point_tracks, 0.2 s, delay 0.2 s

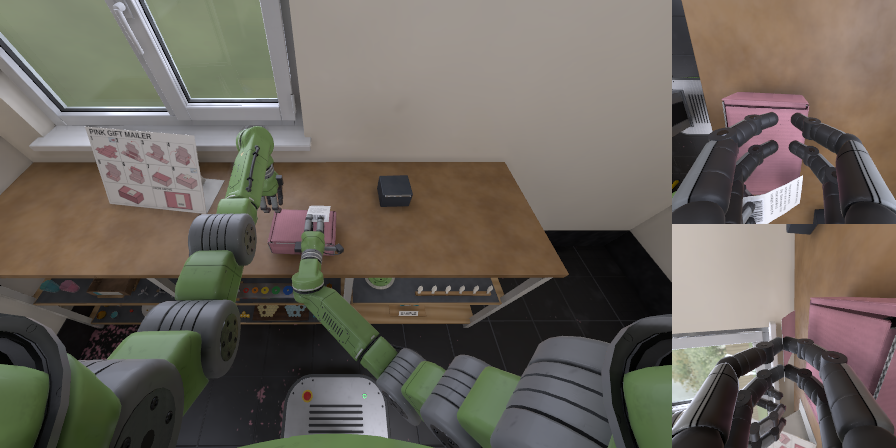R -65 -13 841, 2 -68 73, 0 73 68, 0, tips 18 -6 145, 18 4 146, -18 5 146, -18 -5 146. L -210 -64 870, 0 58 82, 1 -82 58, 13, tips 18 15 146, 18 -14 147, -18 -14 147, -18 14 147. Base. Head 0 54. Camera 1621, 0 -58 -81
0: (312.0, 246.5, 0.753)
1: (315.0, 216.9, 0.834)
2: (315.4, 221.4, 0.847)
3: (0.018, -0.006, 0.145)
4: (0.018, 0.004, 0.146)
5: (-0.018, 0.005, 0.146)
6: (-0.018, -0.005, 0.146)
10: (265.4, 179.0, 0.772)
11: (274.1, 200.6, 0.880)
12: (272.6, 208.1, 0.861)
13: (0.018, 0.015, 0.146)
14: (0.018, -0.014, 0.147)
15: (-0.018, -0.014, 0.147)
16: (-0.018, 0.014, 0.147)
base: (0.000, 0.000, 0.000)
head: (0.001, 0.949)

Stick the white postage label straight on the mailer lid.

0: (299.3, 250.4, 0.745)
1: (303.6, 220.2, 0.826)
2: (304.1, 224.8, 0.840)
3: (0.018, 0.016, 0.131)
4: (0.018, -0.029, 0.123)
5: (-0.018, -0.029, 0.123)
6: (-0.018, 0.030, 0.122)
10: (265.3, 179.0, 0.773)
11: (274.0, 200.6, 0.880)
12: (272.5, 208.2, 0.861)
14: (0.018, -0.015, 0.146)
